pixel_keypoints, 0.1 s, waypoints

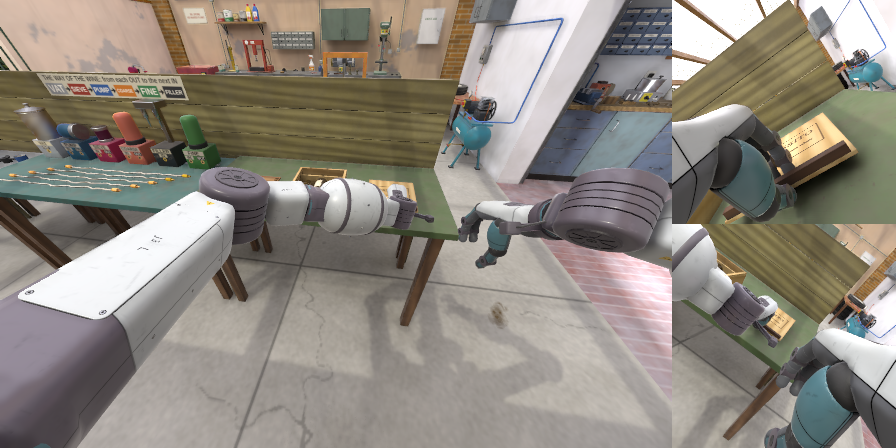R 327 56 525, 0 70 71, 4 -71 70, 54, tips 21 21 153, 34 95 155, 9 96 154. L 229 -67 900, 5 34 94, -10 94 -33, 9, tips 21 -44 153, 33 -73 154, 9 -75 154. Base. Camera 555, 0 -77 -63

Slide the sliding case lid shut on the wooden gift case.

R664476497644556493631515502t500499500i500500500m500500501 L563445485557471488557465484t502479493i499509497m499512495 B500500500
